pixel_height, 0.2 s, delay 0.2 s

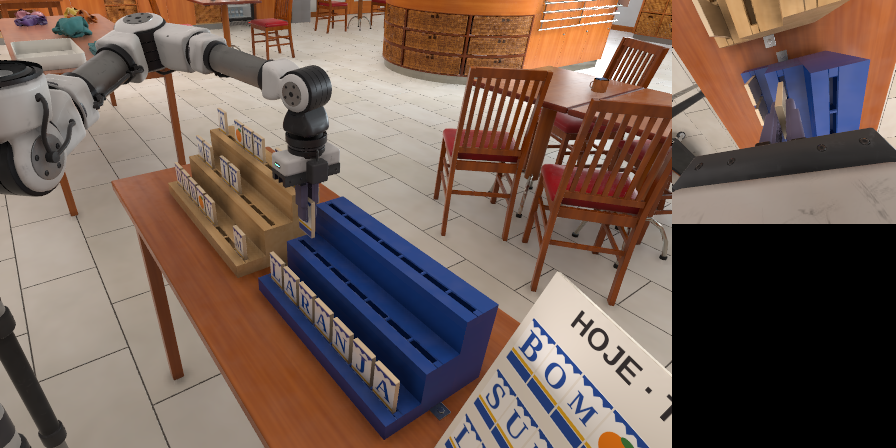R -43 424 729, 0 100 0, 82 0 57, 7. Base. Camera 592, 1 52 85, 100 -2 0

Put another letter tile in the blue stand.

R307222143500500500493
